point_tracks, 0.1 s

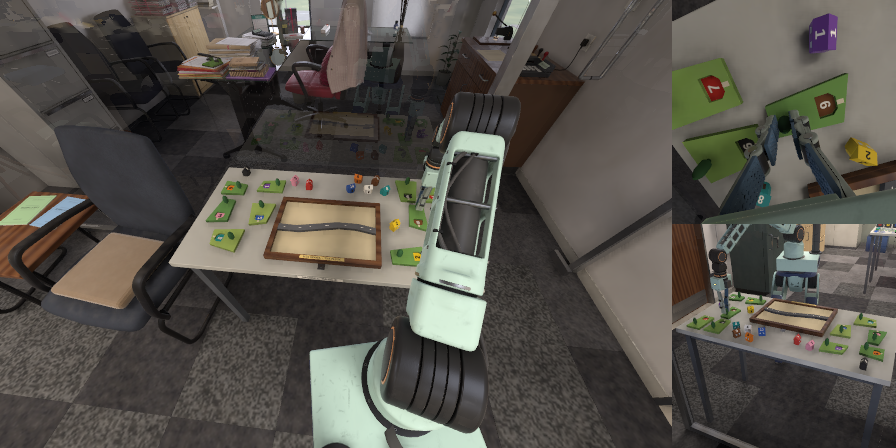R 327 -80 903, 0 63 77, -19 76 -62, 18. Base. Camera 1412, 0 -64 -77
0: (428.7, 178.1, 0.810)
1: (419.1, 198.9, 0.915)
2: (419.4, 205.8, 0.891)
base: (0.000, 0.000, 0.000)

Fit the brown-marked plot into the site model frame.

0: (429.1, 177.2, 0.807)
1: (419.4, 198.9, 0.909)
2: (419.7, 204.3, 0.891)
